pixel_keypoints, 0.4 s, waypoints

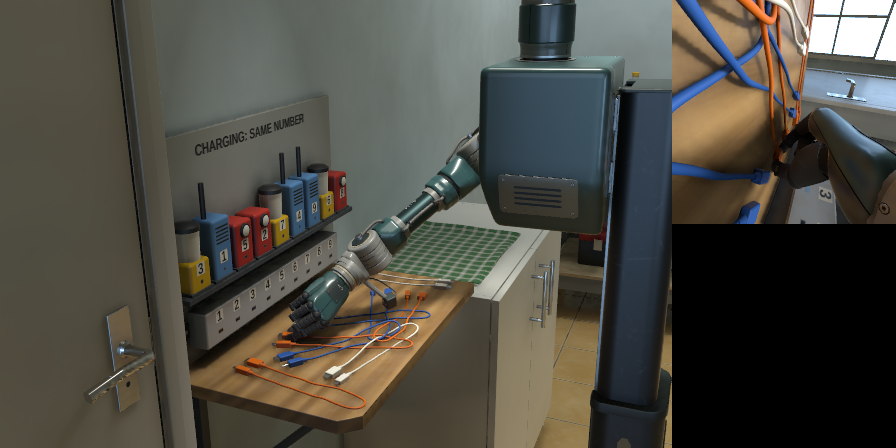R -85 213 1413, -77 58 28, -13 30 -95, 4, tips 15 33 124, 16 60 125, 6 44 69, -10 40 61, -21 40 55. Base. Camera 625, -3 -96 -29

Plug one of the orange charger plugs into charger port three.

R503606498457653496455659500t501511496i502489496m500500495r500501496l500502497 B500500500
